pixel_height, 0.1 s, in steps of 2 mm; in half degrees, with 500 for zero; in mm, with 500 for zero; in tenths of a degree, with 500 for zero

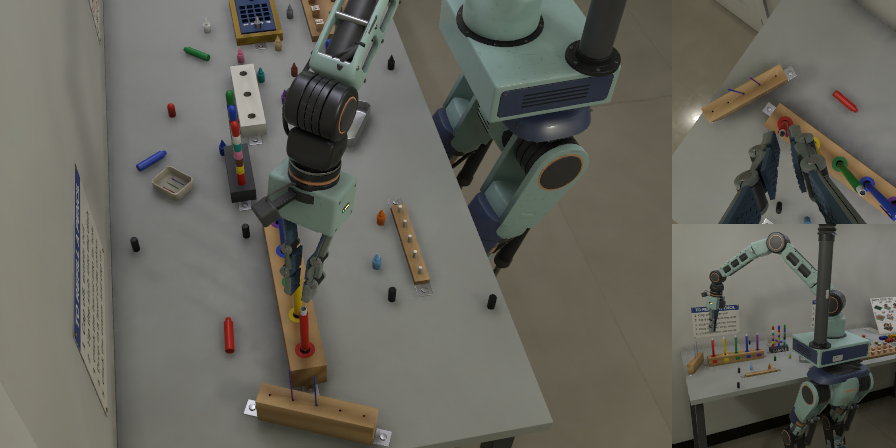R -46 931 697, -11 98 -17, -89 -2 47, 14. Base. Camera 1921, 0 76 65, 100 0 0

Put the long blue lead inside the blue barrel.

R307318491498500499500 B500500500
